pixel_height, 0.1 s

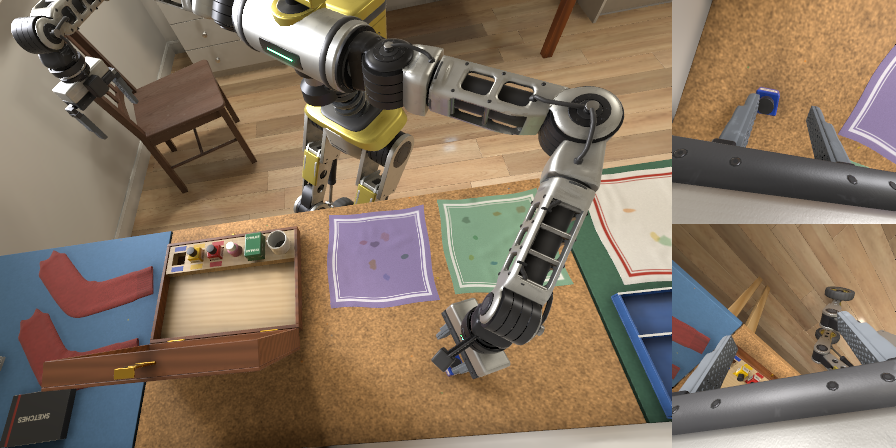R -623 522 630, 0 100 0, 40 0 92, 110. L 104 699 96, -25 96 -8, -31 0 95, 53. Base. Camera 793, -14 87 47, 99 16 0

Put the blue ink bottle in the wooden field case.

R116115270 L463355093501498500500 B500500500
